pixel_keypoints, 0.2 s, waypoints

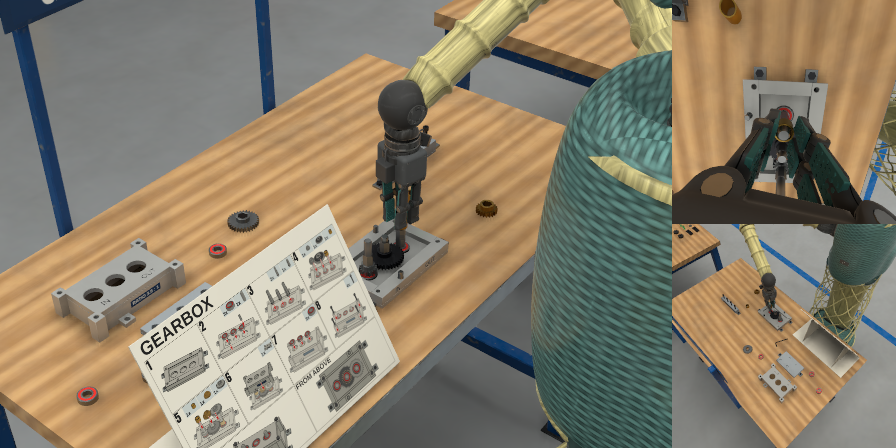R 121 -21 1921, 2 80 60, 59 47 -65, 21. Base. Camera 1242, -2 -80 -60

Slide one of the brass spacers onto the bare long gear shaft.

R564405502558478500570491503 B500500500
